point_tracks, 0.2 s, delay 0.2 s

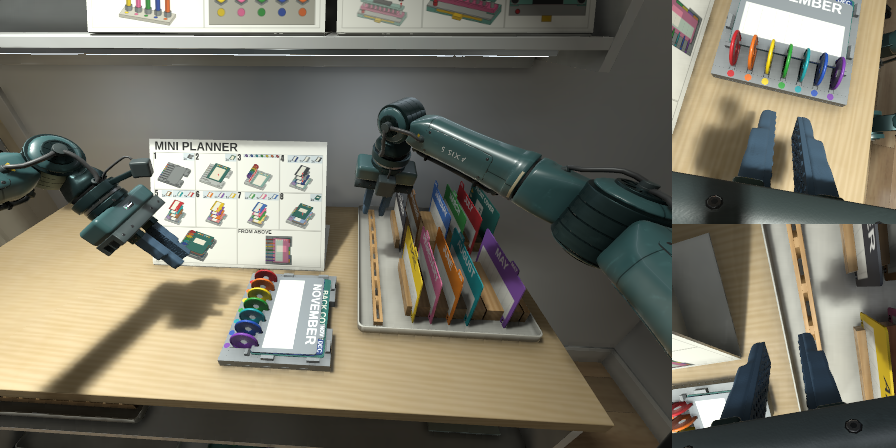R 83 -34 626, -12 65 75, 99 13 4, 24. L -271 55 493, 59 67 45, -4 58 -81, 15. Base. Head -6 35. Camera 490, 0 -82 -57
0: (386.8, 163.0, 0.536)
1: (363.0, 206.1, 0.625)
2: (382.9, 208.8, 0.627)
10: (111.0, 206.1, 0.439)
11: (171.7, 261.9, 0.479)
12: (181.6, 248.2, 0.507)
base: (0.000, 0.000, 0.000)
head: (-0.105, 0.612)

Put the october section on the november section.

0: (412.2, 148.2, 0.572)
1: (392.3, 188.8, 0.670)
2: (411.4, 189.4, 0.668)
10: (110.8, 206.0, 0.439)
11: (171.5, 261.8, 0.479)
12: (181.4, 248.2, 0.507)
head: (-0.103, 0.612)
